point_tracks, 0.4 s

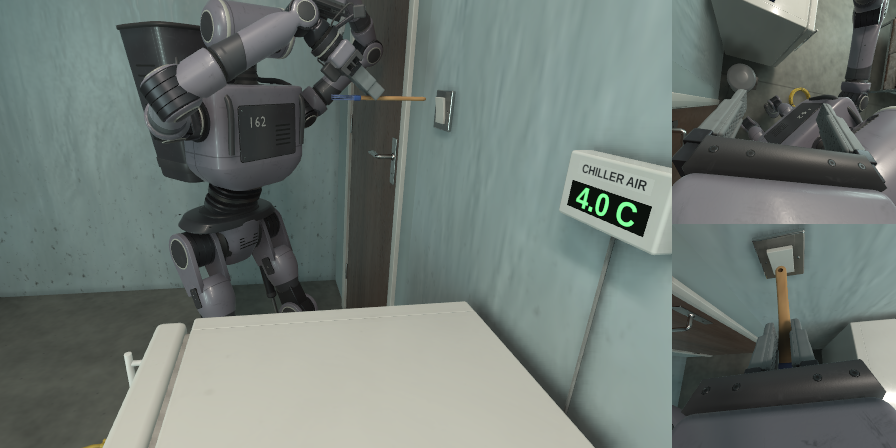R 82 -286 870, 72 57 40, 23 34 -91, 20. L -44 -497 1055, -18 95 -24, -95 -24 -21, 94. Camera 405, 2 -94 -34
0: (332.5, 49.3, 0.823)
1: (370.0, 89.9, 0.889)
2: (376.0, 90.7, 0.852)
10: (326.9, -5.1, 1.085)
11: (297.0, 24.9, 1.043)
12: (338.8, 39.7, 1.068)

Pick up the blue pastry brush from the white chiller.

0: (344.9, 52.6, 0.830)
1: (382.9, 92.8, 0.886)
2: (386.1, 93.2, 0.868)
10: (326.8, -5.1, 1.085)
11: (296.9, 24.8, 1.043)
12: (338.7, 39.7, 1.068)
